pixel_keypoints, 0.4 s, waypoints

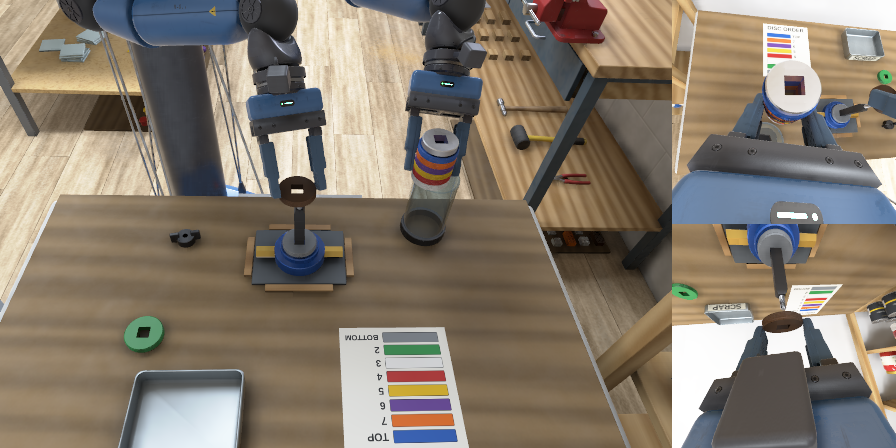R -53 -54 654, 15 97 19, 95 -19 23, 52. L 136 -83 674, -14 99 8, -99 -14 4, 53. Base. Camera 653, 6 -65 -76

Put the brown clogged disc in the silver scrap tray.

R382445393375596398425580396 L608283500573407499616415500 B500500500
